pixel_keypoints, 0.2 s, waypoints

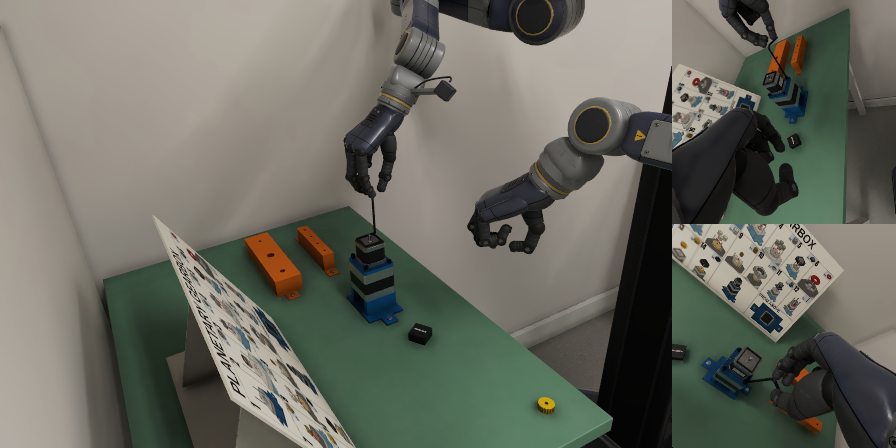R 69 -65 942, 9 87 48, -86 31 -40, 10, tips 15 34 124, 24 59 126, 6 59 125, -10 40 66, -21 39 60. L 248 42 797, 9 88 47, 87 16 -46, 7, tips 17 -32 106, 18 -63 108, 7 -43 74, -10 -40 66, -21 -39 59. Base. Camera 607, -9 -88 -47

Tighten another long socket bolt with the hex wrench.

R534345500544438504532448494t500501501m501500501r500500500l500500500 L669430499675543498654538501i500501500m500500500r500500500l500500499 B500500500
